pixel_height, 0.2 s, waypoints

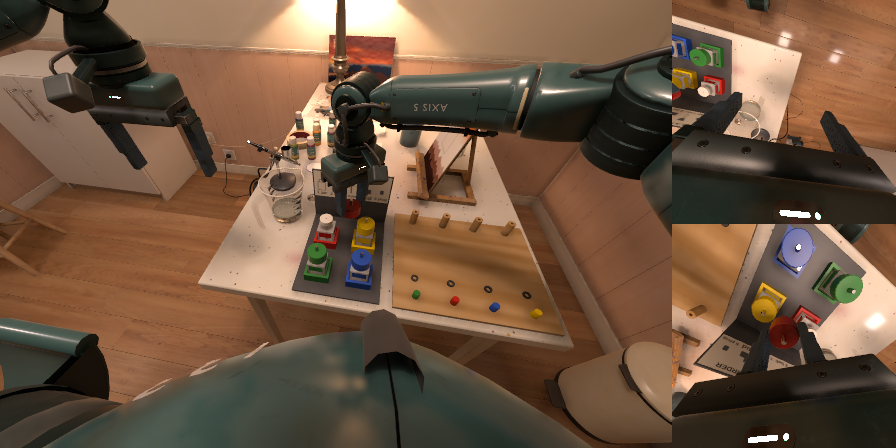R 31 355 374, 0 100 0, -82 0 -57, 38. L -252 222 327, 0 100 0, -99 0 16, 110. Base. Camera 492, 0 74 67, 100 0 0

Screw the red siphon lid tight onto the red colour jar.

R331206123500490500496 L171163270 B500500500
